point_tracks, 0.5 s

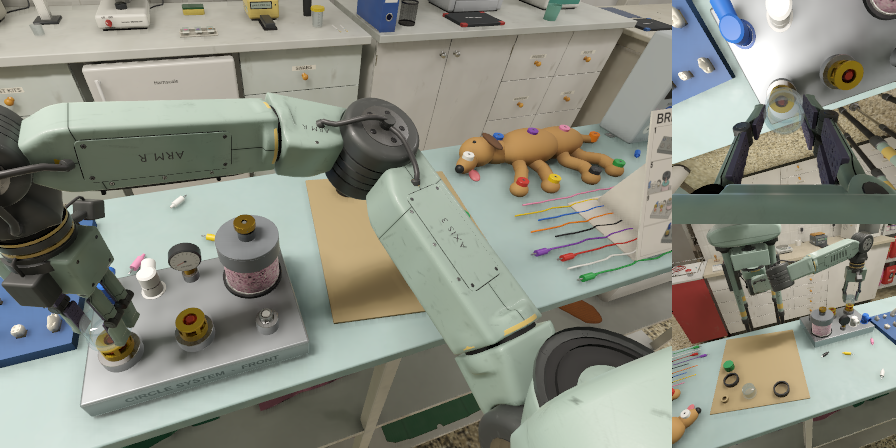R -296 123 464, -4 73 69, 100 7 -1, 46. Base. Camera 558, 5 -72 -69
0: (53.8, 257.2, 0.381)
1: (73.6, 318.6, 0.464)
2: (125.5, 322.3, 0.463)
base: (0.000, 0.000, 0.000)

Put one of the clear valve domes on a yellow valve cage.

0: (53.5, 259.9, 0.384)
1: (72.9, 319.8, 0.467)
2: (123.4, 323.7, 0.467)
